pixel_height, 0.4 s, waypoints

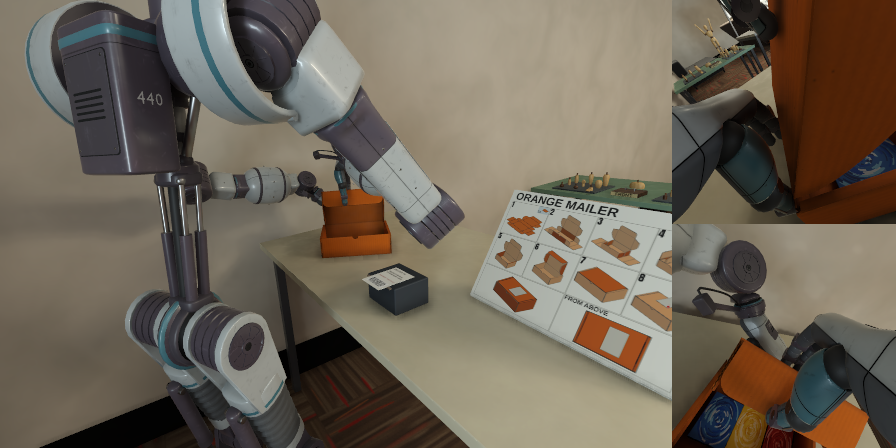R 8 278 1250, 0 100 9, 3 -9 100, 54, tips 21 17 154, 30 93 155, 6 91 154. L -7 439 1337, 14 98 -17, -99 13 -4, 80, tips 21 -8 153, 30 -108 154, 6 -108 154. Base. Camera 481, -3 29 96, 100 9 0

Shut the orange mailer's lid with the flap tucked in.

R344205173525500500491t501509499i500495499m500500500 L343230042500500500501t500500500i500500500m500499500 B500500500
